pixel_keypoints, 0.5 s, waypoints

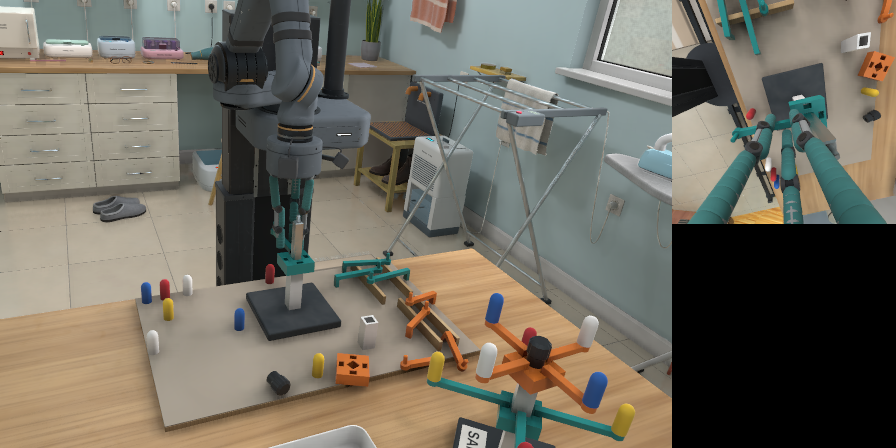R -87 31 1080, -7 93 37, 81 27 -52, 26. Base. Camera 1467, 9 -90 -43

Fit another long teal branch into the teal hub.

R487421525473503523494511529 B500499500
